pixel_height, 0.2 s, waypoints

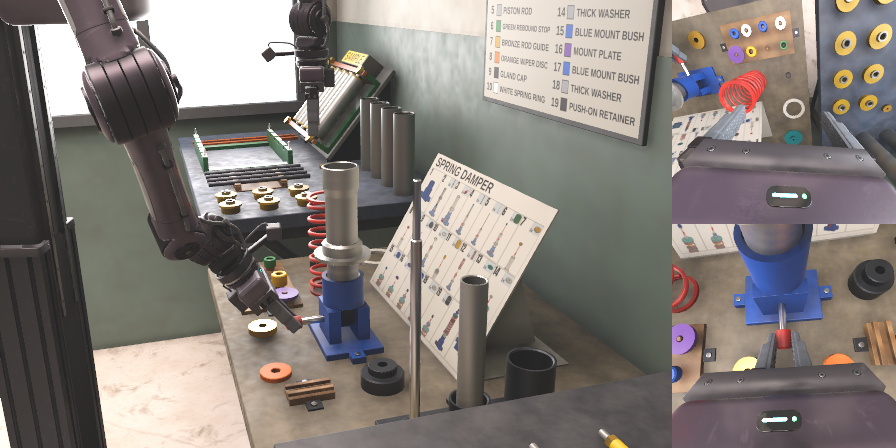R -90 526 1075, 60 78 17, 27 0 -96, 21. L -52 254 1426, 0 100 0, -1 0 100, 110. Base. Camera 575, -1 31 95, 100 3 0

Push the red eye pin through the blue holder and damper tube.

R302318050500500500489 L313124321500500500500 B500500500
